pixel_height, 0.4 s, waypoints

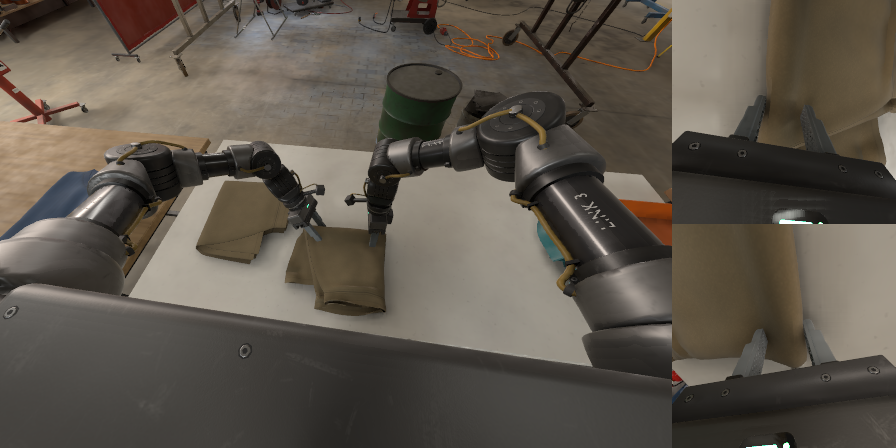R 118 639 352, -2 98 -21, 8 21 97, 46. L -53 636 370, 49 82 -30, -21 -22 -95, 45. Base. Head 8 58. Camera 658, 0 85 53, 100 0 0

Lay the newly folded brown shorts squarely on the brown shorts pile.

R371237018493500500491 L319232020494503500492 B500500500
